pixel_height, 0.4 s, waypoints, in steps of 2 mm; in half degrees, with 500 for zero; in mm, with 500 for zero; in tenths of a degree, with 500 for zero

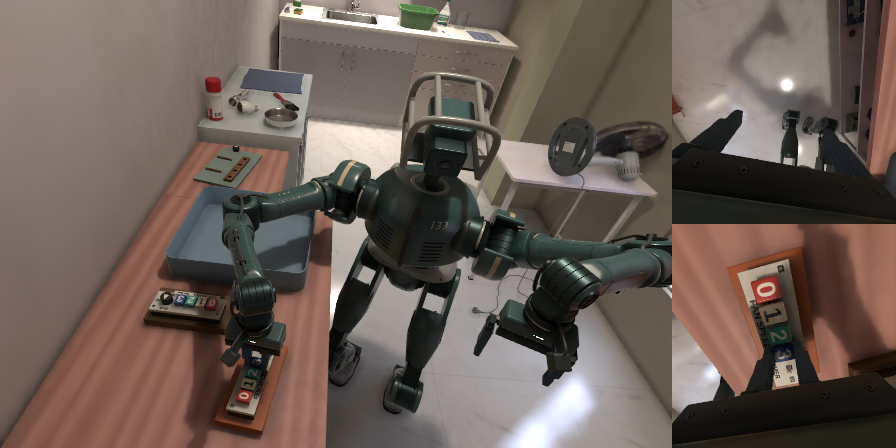R -82 762 464, 0 100 0, -99 0 17, 26. L 385 585 386, 0 100 0, -91 0 42, 110. Base. Camera 1630, 7 62 78, 99 -12 0

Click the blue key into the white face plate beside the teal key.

R256360435500500500515 L512361523 B500500500
